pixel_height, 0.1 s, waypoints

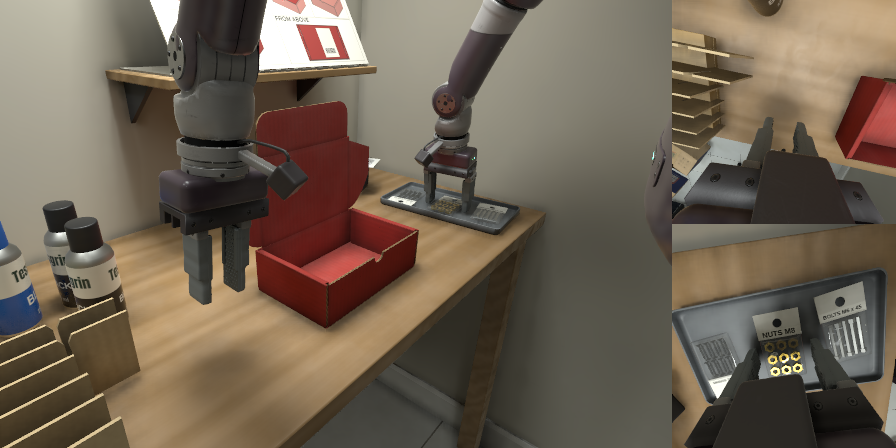R 249 323 844, 11 98 14, 79 0 -61, 73. L -123 243 378, -7 99 -8, 67 10 74, 31. Base. Camera 347, 1 41 91, 100 -2 0

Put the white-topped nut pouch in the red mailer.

R447200022500499500498 L217282103500500501500 B500500500
